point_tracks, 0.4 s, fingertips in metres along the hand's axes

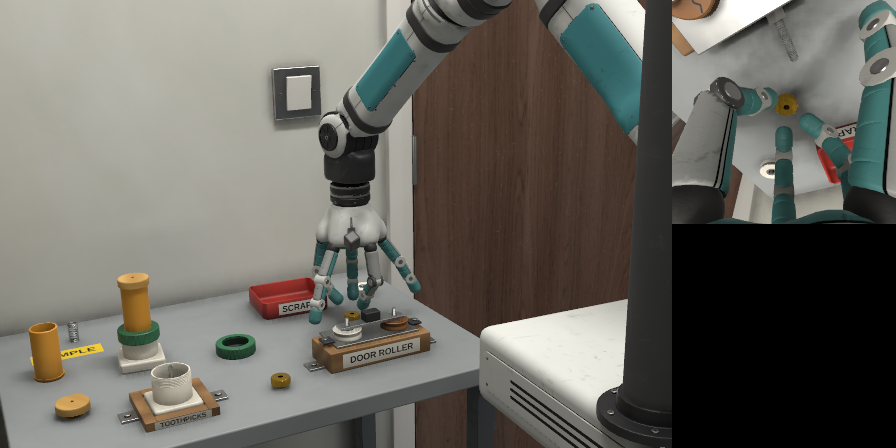R 26 111 1288, 3 96 27, -58 -20 79, 30, tips 0 -23 146, 90 -29 145, 14 19 147, -14 19 146, -96 -31 142. Base. Camera 499, -3 -96 -27
0: (350.0, 219.9, 1.256)
1: (362.2, 300.0, 1.268)
2: (342.5, 291.2, 1.308)
3 thumb: (0.000, -0.023, 0.146)
4 index: (0.090, -0.029, 0.145)
5 middle: (0.014, 0.019, 0.147)
6 ring: (-0.014, 0.019, 0.146)
7 little: (-0.096, -0.031, 0.142)
base: (0.000, 0.000, 0.000)

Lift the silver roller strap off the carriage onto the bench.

0: (360.9, 198.2, 1.167)
1: (372.4, 285.1, 1.178)
2: (354.0, 274.9, 1.222)
3 thumb: (0.000, -0.024, 0.147)
4 index: (0.111, -0.036, 0.131)
5 middle: (0.015, 0.020, 0.147)
7 little: (-0.112, -0.036, 0.130)
